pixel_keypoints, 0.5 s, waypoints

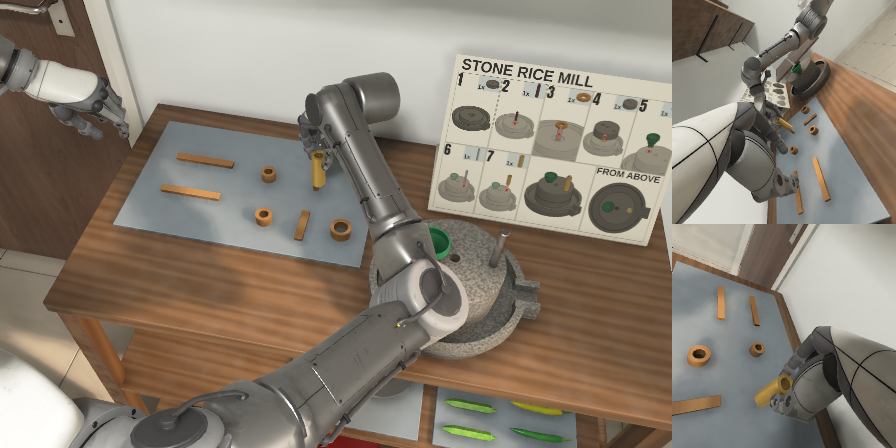R -33 -124 1167, -2 62 78, -66 -59 46, 10, tips 16 32 134, 17 69 135, 7 47 74, -11 44 66. L -380 -153 1030, 21 45 87, -98 5 21, 18, tips 15 -26 134, 17 -75 135, 7 -47 80, -11 -44 72. Camera 934, 2 -63 -78

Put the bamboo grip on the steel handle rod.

R524317411524401420517392417t501515496i502486496m500501494r500501495 L233294499262364500286361499t499501501i499500500m500500500r500500500
